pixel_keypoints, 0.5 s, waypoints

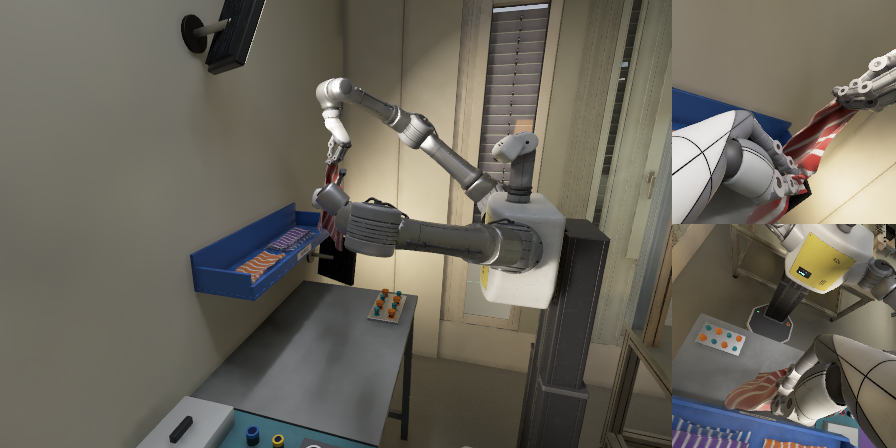R -16 -227 1341, -40 76 51, 71 61 -34, 0, tips 17 43 135, 24 54 136, 7 53 136, -11 52 132. L 2 -85 1297, 51 9 86, 85 14 -51, 0, tips 16 -38 136, 26 -52 135, 6 -55 137, -11 -51 131. Base. Camera 831, -1 -96 -28

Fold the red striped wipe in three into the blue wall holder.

R509360504492401499496406500t503524490i497485494m499491495 L480455507502462505497462505t503473490i496513495m500510495r500500500 B500500500
